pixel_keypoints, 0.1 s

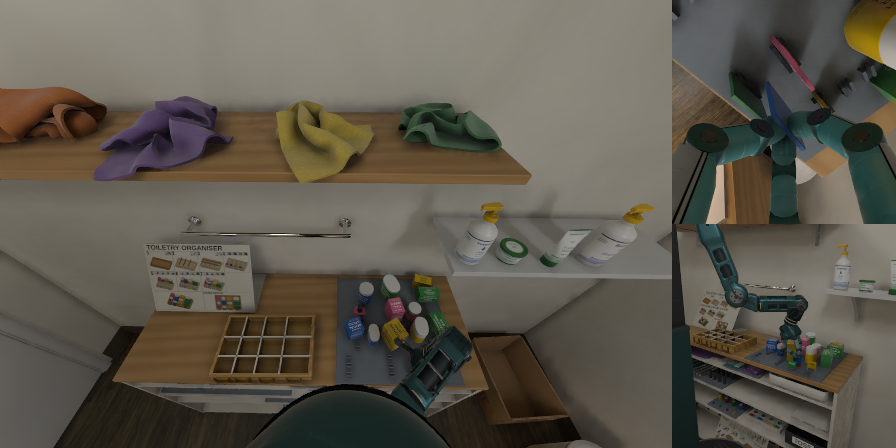R 294 467 753, 26 58 77, 89 -46 5, 0, tips 0 -7 151, 10 6 152, -6 3 151. Base. Head 8 44. Camera 943, 0 -72 -69

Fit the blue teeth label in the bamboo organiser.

R566701505562710506572703504t500518489i474485480m523486481 B500500500
